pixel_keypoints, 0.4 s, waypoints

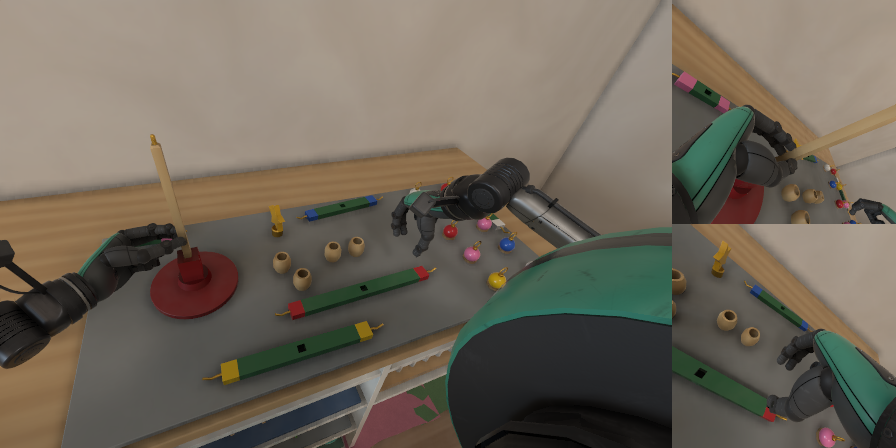R 141 30 606, -10 75 66, -39 -64 67, 43, tips 14 18 125, 24 76 125, 6 76 126, -10 40 66, -21 39 60. L -266 24 522, 90 -22 37, 43 51 -75, 8, tips 16 -35 125, 24 -56 126, 7 -59 125, -10 -43 56, -22 -41 51. Base. Head -40 34. Camera 519, 10 -75 -65

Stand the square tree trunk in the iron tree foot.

R588446501581540497562505504t500500500i500500500m500500500r500500500l500500500 L255547502341526505340516498t500500500i500500500m500500500r500500500l500500500 B500500501 E500500
